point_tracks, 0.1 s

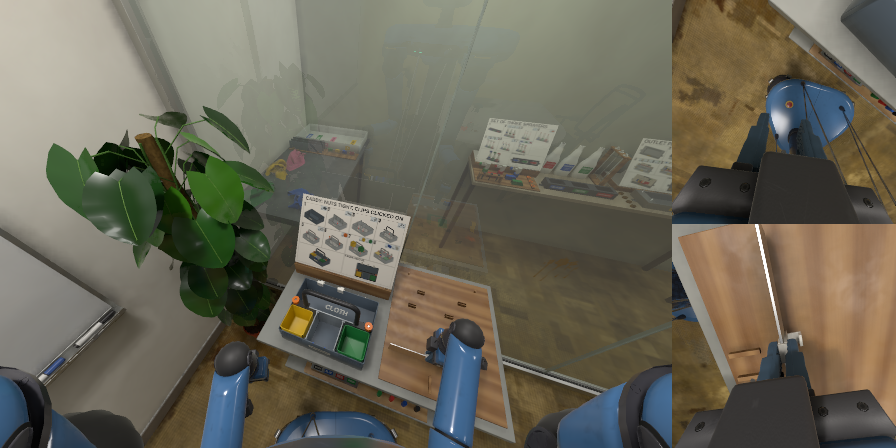R 310 434 731, -10 69 72, 32 -66 67, 10. L -234 461 677, 0 67 74, 100 -7 7, 36. Base. Camera 936, 0 -71 -71
0: (446.8, 345.2, 0.645)
1: (429.9, 360.9, 0.721)
2: (430.2, 351.2, 0.741)
10: (246.0, 367.5, 0.589)
11: (266.9, 374.2, 0.679)
12: (248.1, 376.4, 0.675)
base: (0.000, 0.000, 0.000)

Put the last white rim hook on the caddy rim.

0: (447.5, 344.6, 0.641)
1: (430.5, 358.7, 0.721)
2: (430.7, 352.2, 0.734)
